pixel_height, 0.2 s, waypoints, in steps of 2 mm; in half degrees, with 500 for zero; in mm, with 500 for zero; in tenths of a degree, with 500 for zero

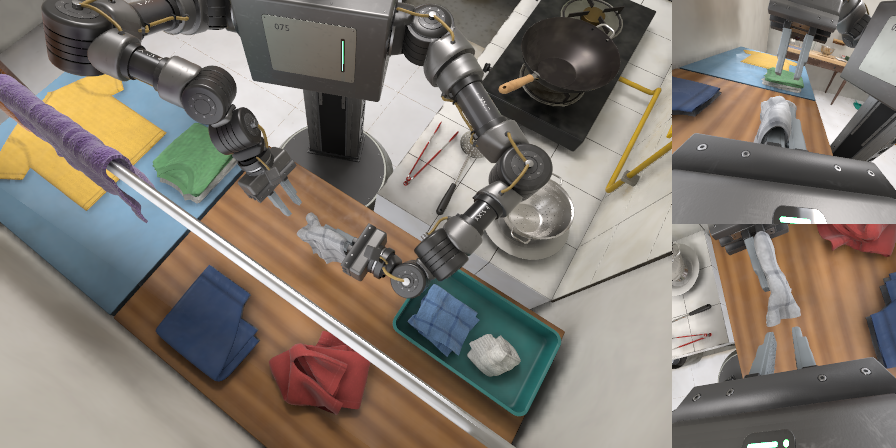R -108 803 373, 41 85 -33, -62 0 -78, 24. L -26 832 320, -83 14 54, 55 0 84, 2. Base. Camera 1751, -1 93 38, 100 1 0

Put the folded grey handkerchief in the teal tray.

R289204474 L328231463500498500498 B500500500
